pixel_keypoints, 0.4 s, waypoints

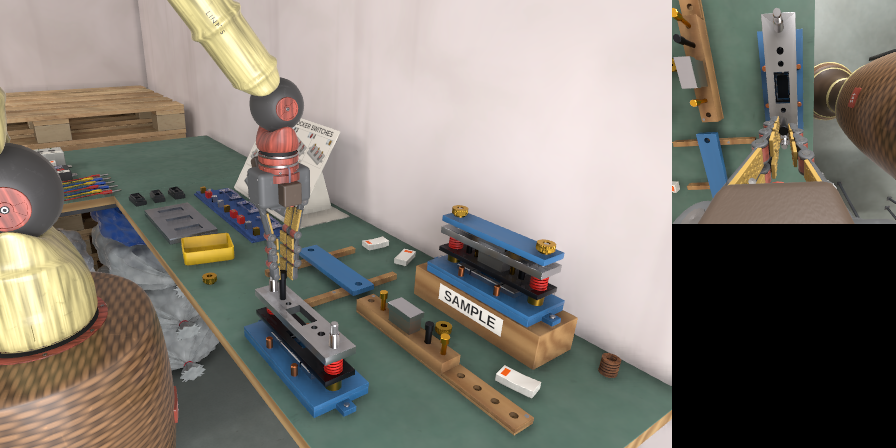R -94 74 882, -1 92 39, -84 20 -51, 14. Base. Camera 570, 2 -92 -38

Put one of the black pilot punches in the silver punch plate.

R444491514451584509441588517 B500500500
